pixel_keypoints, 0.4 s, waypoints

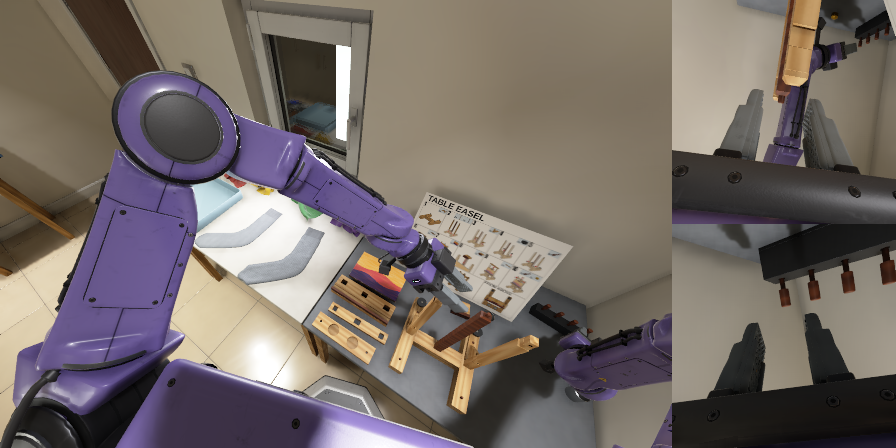R 707 323 624, 78 -3 63, -48 -68 56, 39. L 251 146 452, 73 68 13, 51 -66 55, 38. Base. Camera 788, 0 -64 -77

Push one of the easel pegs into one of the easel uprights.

R750680575761670575743648562 L601575518 B500500500
